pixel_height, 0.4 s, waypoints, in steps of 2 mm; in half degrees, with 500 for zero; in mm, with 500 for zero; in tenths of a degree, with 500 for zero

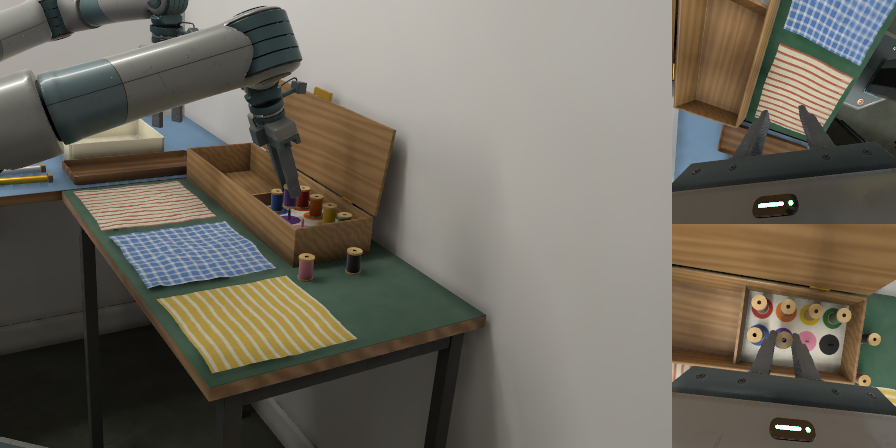R -54 518 1482, 29 94 18, 53 0 -85, 28. L -340 427 1623, 0 100 0, -48 0 -88, 54. Base. Camera 1382, 3 37 93, 100 -8 0

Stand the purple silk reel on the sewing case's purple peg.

R289194424500500500497 L166118477 B500500500
